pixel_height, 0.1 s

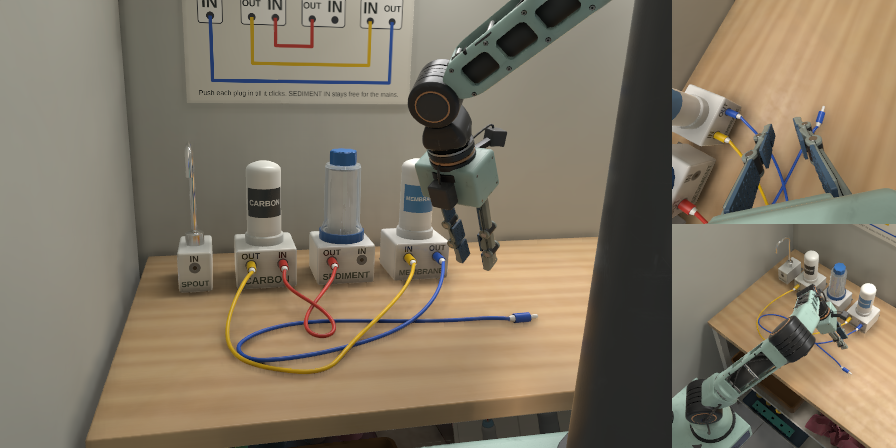R 222 282 845, 33 87 36, 73 1 -68, 35. Camera 382, 1 27 96, 100 -2 0

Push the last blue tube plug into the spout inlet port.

R486264090502535497500
